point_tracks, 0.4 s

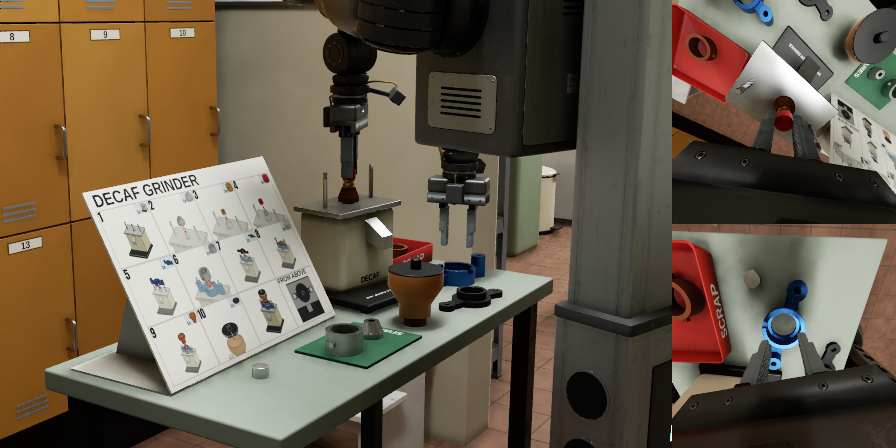R 232 30 1887, -1 98 20, 95 7 -31, 38. L 24 -98 1775, 0 98 21, -23 21 -95, 24. Base. Camera 510, 0 -98 -21
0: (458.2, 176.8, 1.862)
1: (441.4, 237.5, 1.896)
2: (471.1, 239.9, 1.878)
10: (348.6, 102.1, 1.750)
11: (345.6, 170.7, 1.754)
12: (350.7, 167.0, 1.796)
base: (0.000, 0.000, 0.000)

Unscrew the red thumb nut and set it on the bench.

0: (458.0, 176.7, 1.862)
1: (441.3, 237.4, 1.896)
2: (470.9, 239.7, 1.878)
10: (348.1, 101.6, 1.750)
11: (354.4, 169.4, 1.763)
12: (341.0, 167.2, 1.787)
